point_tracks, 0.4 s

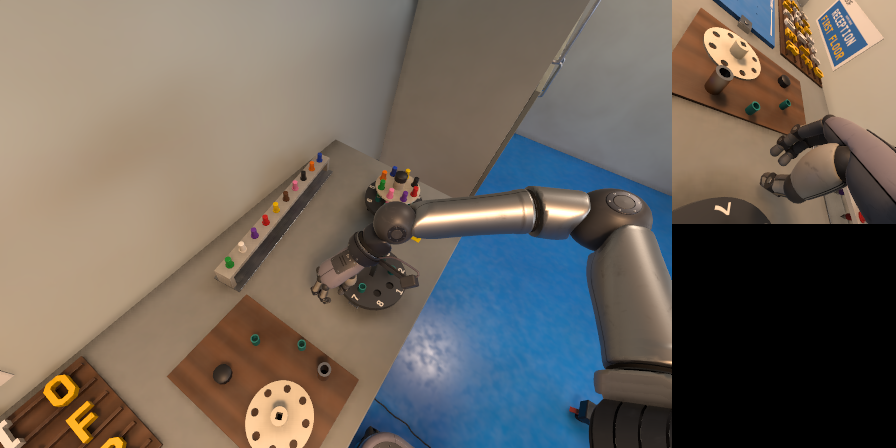R -4 137 595, -8 60 79, -93 24 -28, 17, tips 12 24 105, 20 54 105, 5 54 105, -8 34 54. Base. Camera 630, 8 -61 -79
0: (338.4, 262.0, 0.500)
1: (341.8, 289.7, 0.600)
2: (324.0, 295.4, 0.590)
3: (0.012, 0.024, 0.105)
4: (0.020, 0.054, 0.105)
5: (0.005, 0.054, 0.105)
6: (-0.008, 0.034, 0.054)
base: (0.000, 0.000, 0.000)

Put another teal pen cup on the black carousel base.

0: (266.8, 291.0, 0.463)
1: (282.6, 314.2, 0.564)
2: (263.6, 324.3, 0.550)
4: (0.020, 0.055, 0.105)
6: (-0.008, 0.034, 0.055)
